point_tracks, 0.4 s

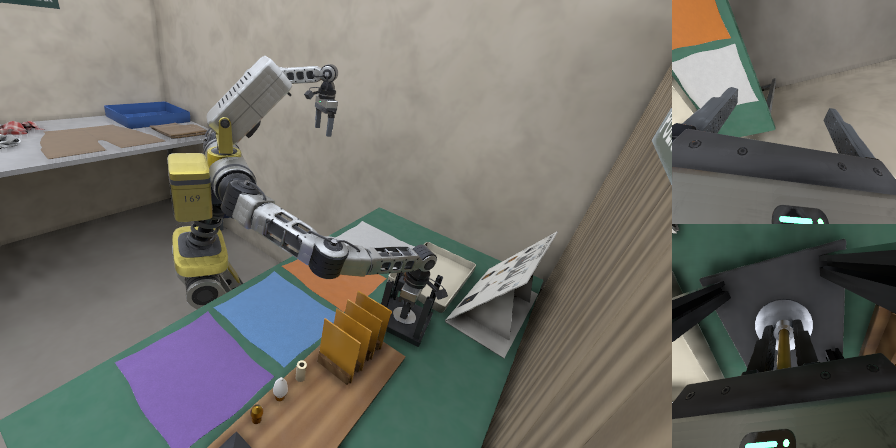R 218 275 1045, -13 86 50, -48 39 -79, 23. L -52 -386 1356, -13 86 50, -41 -50 76, 110. Base. Camera 1596, 13 -86 -50
0: (414.0, 281.3, 0.985)
1: (406.8, 306.8, 1.062)
2: (402.4, 314.9, 1.028)
10: (325.5, 97.1, 1.296)
11: (316.3, 123.6, 1.405)
12: (328.4, 132.8, 1.306)
base: (0.000, 0.000, 0.000)

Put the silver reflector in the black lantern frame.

0: (414.0, 281.2, 0.985)
1: (408.1, 304.3, 1.073)
2: (401.0, 317.6, 1.018)
10: (325.5, 97.0, 1.296)
11: (316.3, 123.5, 1.405)
12: (328.4, 132.7, 1.306)
